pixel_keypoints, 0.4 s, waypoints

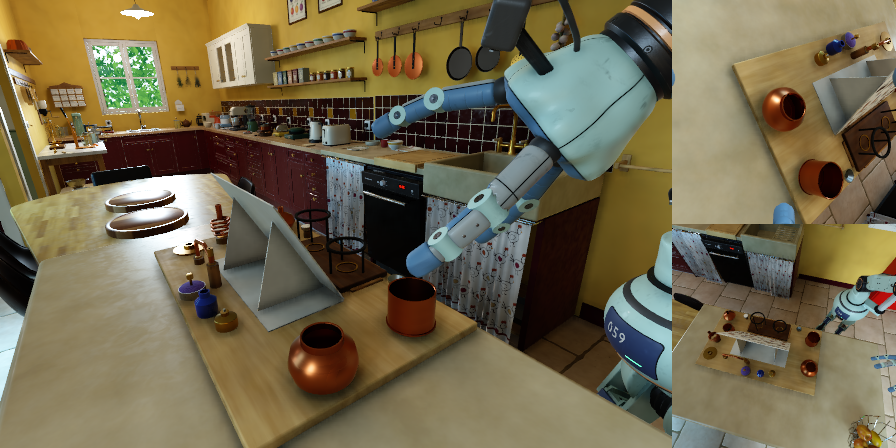R 84 -20 303, -64 52 57, 29 -52 80, 142, tips 0 -82 147, 71 41 147, -71 41 147. Base. Camera 477, -4 -94 -34

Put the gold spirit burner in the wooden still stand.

R741313503588547503603408502t500500500i500500500m500500500 B512474516
